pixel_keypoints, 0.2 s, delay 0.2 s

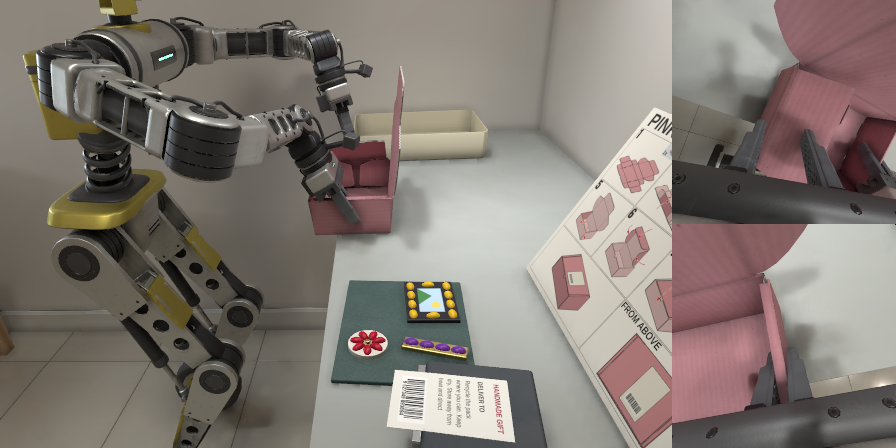R 33 -17 962, 54 77 34, -7 44 -89, 9. L 33 -193 1123, 31 92 24, 10 22 -97, 40. Base. Camera 1230, -6 -90 -44

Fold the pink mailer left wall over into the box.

R481411501515481499516488504 L492315504517388495511388508 B500500500
